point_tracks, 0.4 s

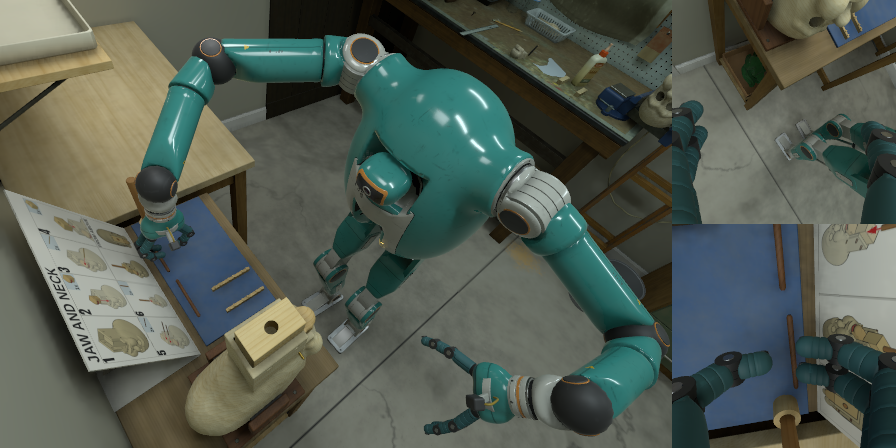R -413 65 858, -27 61 75, -76 35 -55, 17, tips 0 -17 130, 12 17 130, -12 16 131. L 178 296 649, -69 19 70, -1 -97 26, 126, tips 0 75 145, 12 -74 147, -12 -74 147. Base. Camera 1620, 20 -56 -80
0: (161.5, 219.5, 0.768)
1: (174.1, 246.6, 0.868)
2: (158.7, 252.5, 0.848)
3: (0.000, -0.017, 0.130)
4: (0.012, 0.017, 0.130)
5: (-0.012, 0.016, 0.131)
10: (496.4, 392.1, 0.566)
11: (427.7, 341.4, 0.668)
12: (434.2, 426.9, 0.631)
13: (0.000, 0.075, 0.145)
14: (0.012, -0.074, 0.147)
15: (-0.012, -0.074, 0.147)
base: (0.000, 0.000, 0.000)

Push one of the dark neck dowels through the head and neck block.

0: (160.2, 232.8, 0.812)
1: (172.4, 256.4, 0.913)
2: (158.1, 262.8, 0.893)
4: (0.012, 0.017, 0.131)
10: (496.3, 392.3, 0.566)
11: (427.7, 341.5, 0.668)
12: (434.2, 426.9, 0.631)
